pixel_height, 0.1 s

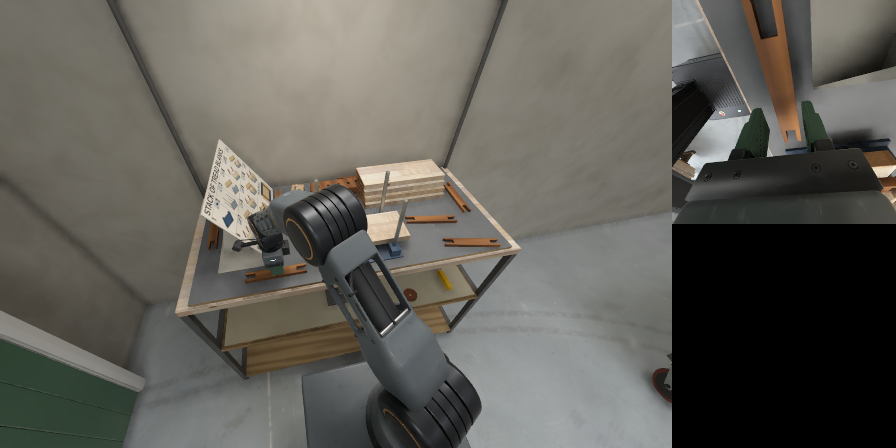R -187 661 465, 0 100 0, -21 0 98, 42. Base. Head -12 46. Camera 727, 0 72 70, 100 0 0

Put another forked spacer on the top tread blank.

R276264064500500500500 B500500500 E500500
